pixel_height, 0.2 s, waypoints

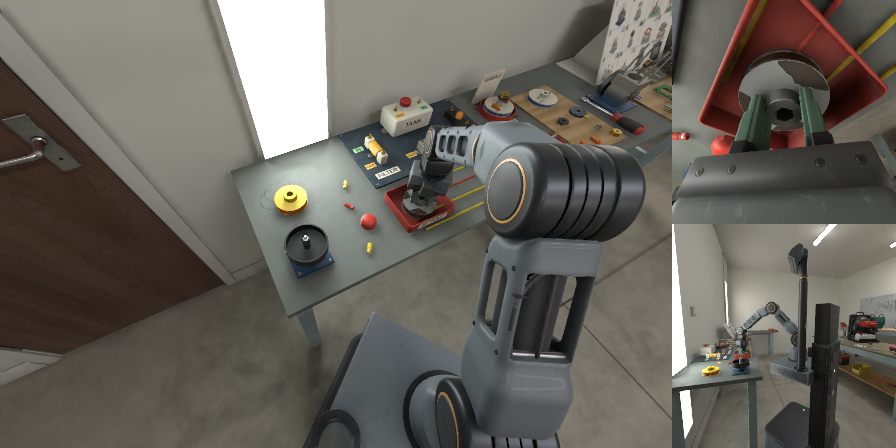R 233 587 454, 0 100 0, 96 0 -28, 32. Base. Head 27 58. Camera 631, 0 85 53, 100 0 0

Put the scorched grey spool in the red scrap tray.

R420196042500500500524 B500500500
